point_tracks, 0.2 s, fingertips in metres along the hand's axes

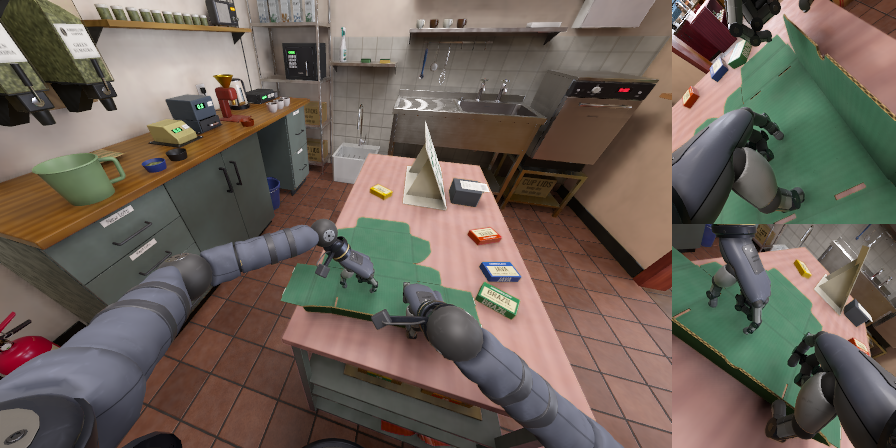R 170 219 540, 1 70 72, 11 -71 69, 29, tips 16 17 107, 16 77 107, 6 43 74, -10 41 66, -21 39 60. L 67 193 680, 0 76 65, -98 -12 13, 45, tips 12 -6 123, 15 -89 123, 6 -44 74, -10 -40 66, -21 -39 60. Base. Camera 597, 0 -77 -64
0: (418.3, 289.7, 0.454)
1: (406.6, 324.2, 0.523)
2: (404.4, 304.0, 0.557)
3 thumb: (0.016, 0.017, 0.107)
4 index: (0.016, 0.077, 0.107)
5 middle: (0.006, 0.043, 0.074)
6 ring: (-0.010, 0.041, 0.066)
7 little: (-0.021, 0.039, 0.060)
10: (360.2, 260.8, 0.603)
11: (346.6, 285.1, 0.684)
12: (367.9, 288.4, 0.676)
13 thumb: (0.012, -0.006, 0.123)
14 index: (0.015, -0.089, 0.123)
15 middle: (0.006, -0.044, 0.074)
16 ring: (-0.010, -0.040, 0.066)
17 little: (-0.021, -0.039, 0.060)
base: (0.000, 0.000, 0.000)

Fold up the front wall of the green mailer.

0: (408.0, 293.6, 0.472)
1: (397.6, 326.4, 0.542)
2: (397.7, 307.0, 0.575)
3 thumb: (0.016, 0.017, 0.106)
4 index: (0.016, 0.078, 0.108)
7 little: (-0.022, 0.039, 0.060)
10: (359.4, 264.2, 0.612)
11: (346.0, 288.0, 0.693)
12: (366.2, 291.3, 0.685)
13 thumb: (0.013, -0.009, 0.124)
14 index: (0.014, -0.091, 0.124)
17 little: (-0.021, -0.039, 0.059)
